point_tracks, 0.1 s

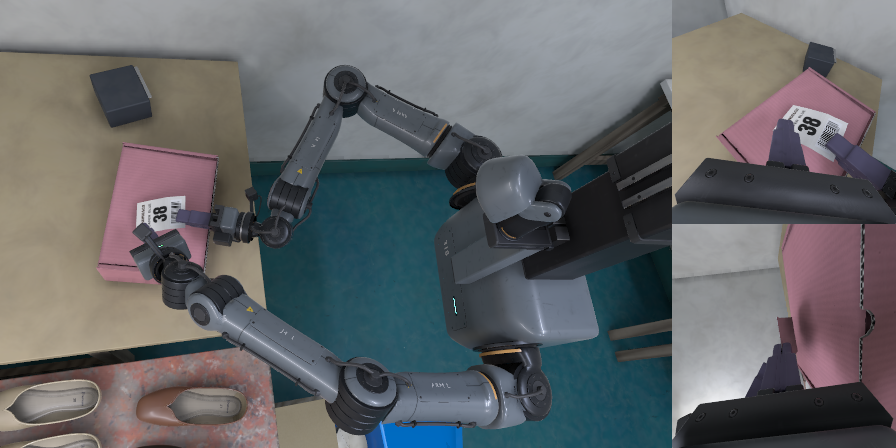R -335 -15 1033, -99 -16 0, -6 34 94, 0. L -394 16 972, -59 -44 67, 80 -45 41, 0. Base. Camera 1173, 26 -36 -90
0: (236.5, 224.8, 1.033)
1: (181.3, 214.4, 1.023)
2: (183.5, 217.7, 1.042)
10: (164.6, 259.4, 0.891)
11: (149.0, 228.6, 0.976)
12: (139.7, 233.0, 0.968)
base: (0.000, 0.000, 0.000)

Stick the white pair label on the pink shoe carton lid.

0: (238.2, 227.2, 1.051)
1: (183.9, 217.7, 1.041)
2: (186.2, 220.9, 1.061)
10: (164.9, 256.2, 0.903)
11: (149.1, 226.2, 0.988)
12: (139.9, 230.6, 0.980)
